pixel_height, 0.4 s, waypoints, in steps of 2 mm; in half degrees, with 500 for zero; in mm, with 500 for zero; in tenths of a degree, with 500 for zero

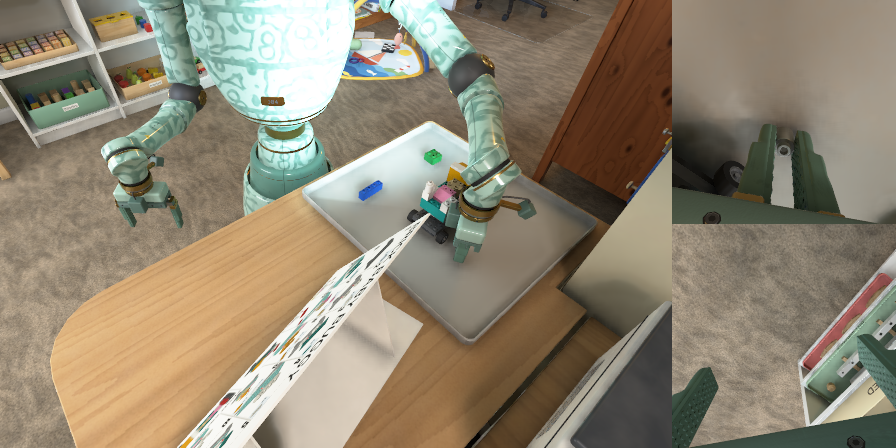R -450 763 694, 0 100 0, 100 0 -2, 110. L 257 635 501, 1 100 0, -34 0 -94, 14. Base. Camera 1440, 1 74 67, 100 -1 0

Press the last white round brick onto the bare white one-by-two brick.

R155221338 L462240417500501501493 B500500500
